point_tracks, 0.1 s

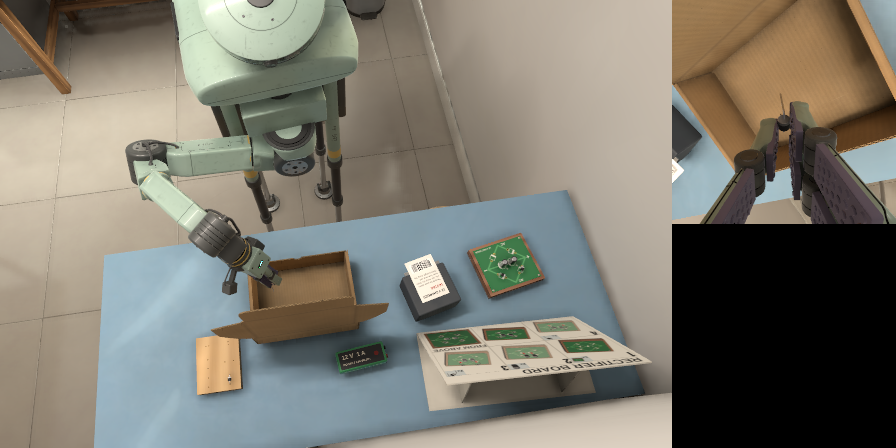R -150 130 1122, 37 44 81, -83 -22 50, 8. Base. Camera 1265, -2 -40 -92
0: (245.1, 258.1, 1.025)
1: (276.3, 279.1, 1.115)
2: (267.4, 275.8, 1.129)
base: (0.000, 0.000, 0.000)

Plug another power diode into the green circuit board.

0: (280.4, 249.1, 1.021)
1: (305.3, 270.1, 1.117)
2: (297.5, 270.8, 1.123)
